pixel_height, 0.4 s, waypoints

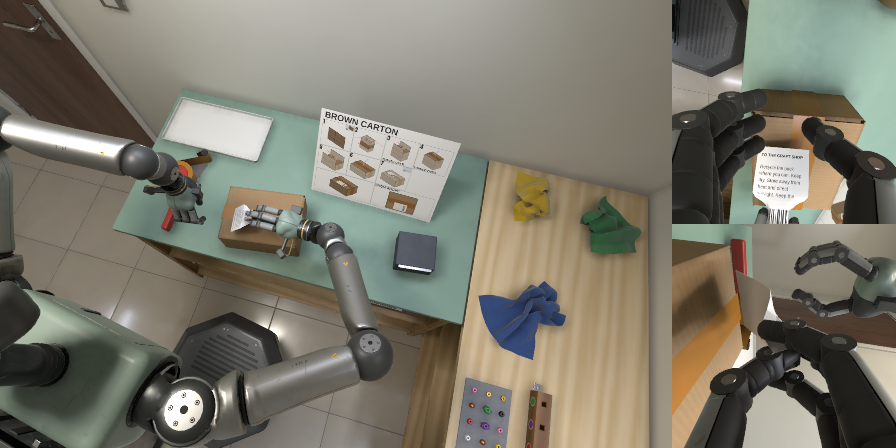R -235 1028 403, -94 14 32, -19 -97 -12, 0, tips 0 4 143, 23 -10 139, 0 14 149, -23 -13 138. L -402 1021 422, 1 100 -1, 13 1 99, 30, tips 0 25 145, 23 -23 147, 0 -23 147, -23 -23 146. Base. Camera 1224, 0 94 35, 100 0 0

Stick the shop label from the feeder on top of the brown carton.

R253217187500500500501t500513492i500500500m500460475r500500500 L197208202500500500501t500500500i500500500m500500500r500500500 B500500500
